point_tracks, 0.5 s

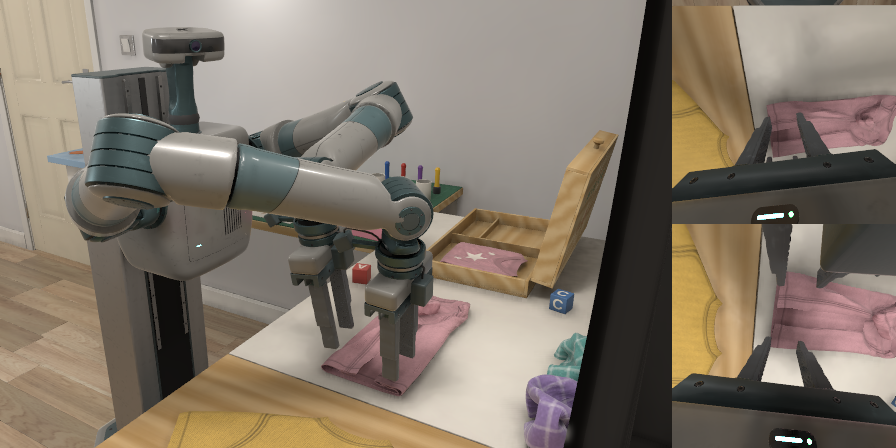R 97 208 901, 4 88 47, 51 -42 75, 48. L 4 173 957, 17 91 38, 43 -41 80, 47. Base. Camera 549, -1 -94 -33
0: (398.8, 294.0, 0.845)
1: (388.3, 372.3, 0.875)
2: (407.4, 346.2, 0.926)
10: (324.4, 264.1, 0.912)
11: (345.8, 318.2, 0.984)
12: (328.3, 341.1, 0.930)
base: (0.000, 0.000, 0.000)

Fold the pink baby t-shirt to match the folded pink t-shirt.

0: (399.3, 305.4, 0.850)
1: (388.4, 382.4, 0.881)
2: (407.4, 355.8, 0.931)
10: (320.1, 284.8, 0.916)
11: (344.8, 336.5, 0.987)
12: (324.4, 360.4, 0.937)
